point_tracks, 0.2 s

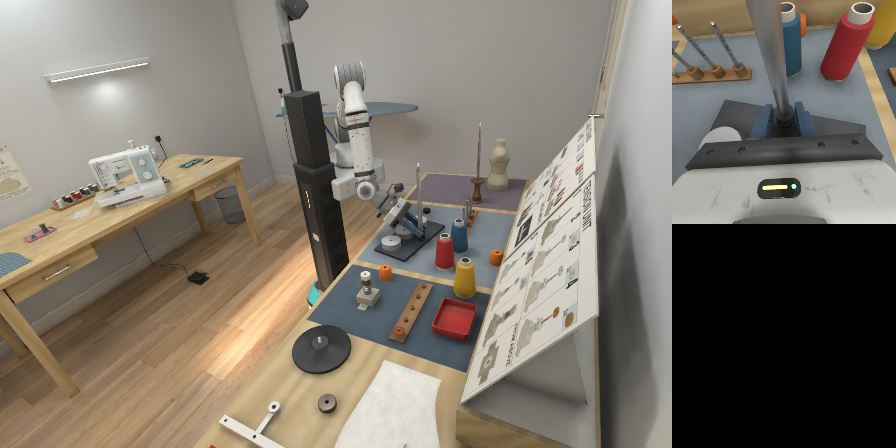R 283 21 1208, 79 61 -8, -46 49 -74, 31. Base. Camera 1493, -15 -86 -48
0: (391.0, 207.4, 1.218)
1: (421.9, 225.4, 1.227)
2: (417.5, 233.2, 1.189)
base: (0.000, 0.000, 0.000)

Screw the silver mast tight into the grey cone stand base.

0: (391.1, 207.1, 1.218)
1: (422.7, 223.9, 1.233)
2: (416.6, 234.3, 1.183)
